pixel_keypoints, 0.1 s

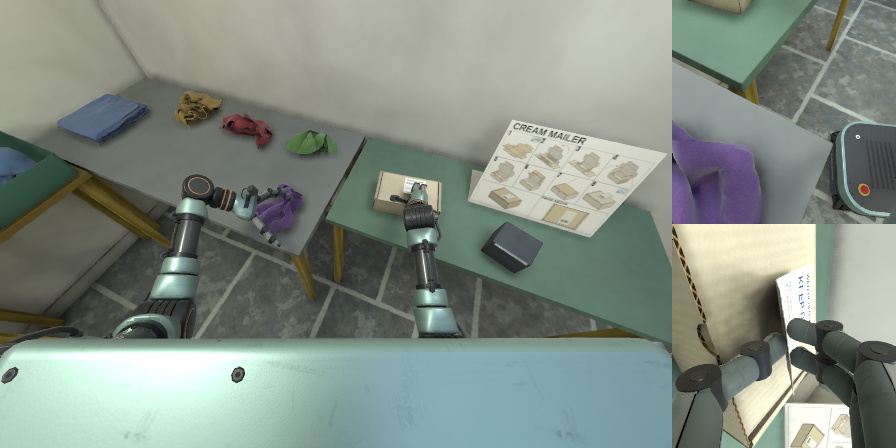R 279 -103 789, 27 -39 88, 18 -88 -44, 0, tips 0 -6 144, 12 10 145, -12 11 145. L -166 -23 700, 82 26 51, 7 85 -53, 126, tips 0 94 132, 12 -92 134, -12 -93 134. Base. Head 0 58. Camera 713, 0 -53 -85

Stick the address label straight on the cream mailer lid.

R579471500576461503579449497t500500501i500507500m500507500 L407470500445518500448460500t500500500i500499500m500500499 B500500500
